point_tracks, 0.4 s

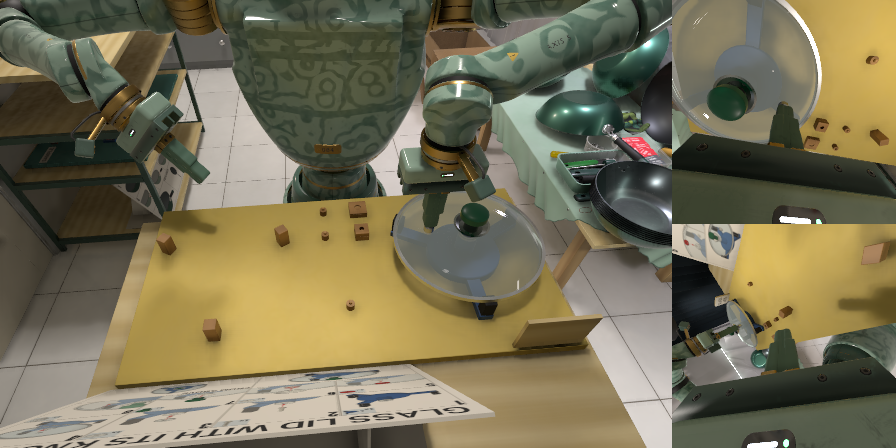R -216 -80 644, 68 65 34, -65 31 70, 0. L 147 -10 631, 2 68 74, -100 7 -4, 0. Base. Camera 573, -2 -68 -74
0: (134.3, 116.2, 0.603)
1: (201.1, 170.1, 0.637)
2: (195.8, 175.1, 0.651)
10: (443.5, 154.4, 0.543)
11: (423.3, 216.9, 0.631)
12: (436.1, 215.9, 0.632)
base: (0.000, 0.000, 0.000)

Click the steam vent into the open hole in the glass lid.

0: (134.3, 116.3, 0.603)
1: (201.1, 170.1, 0.637)
2: (195.8, 175.2, 0.651)
10: (443.1, 156.0, 0.545)
11: (423.0, 218.0, 0.633)
12: (435.9, 217.1, 0.634)
